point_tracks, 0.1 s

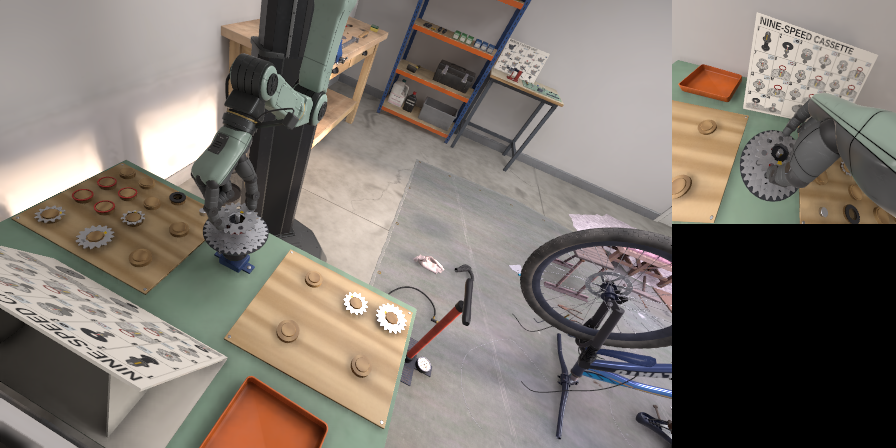R -207 -24 638, 3 78 62, -62 50 -61, 40, tips 20 16 148, 20 96 150, 8 53 79, -13 50 71. Base. Camera 637, 26 -68 -68
0: (219.5, 158.4, 0.564)
1: (246.1, 204.8, 0.656)
2: (222.5, 218.8, 0.620)
3: (0.020, 0.016, 0.148)
4: (0.020, 0.096, 0.150)
5: (0.008, 0.053, 0.079)
6: (-0.013, 0.050, 0.071)
base: (0.000, 0.000, 0.000)

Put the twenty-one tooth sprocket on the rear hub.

0: (220.1, 160.0, 0.566)
1: (243.3, 207.8, 0.654)
2: (225.8, 218.1, 0.627)
3: (0.020, 0.021, 0.148)
4: (0.020, 0.091, 0.150)
5: (0.008, 0.053, 0.080)
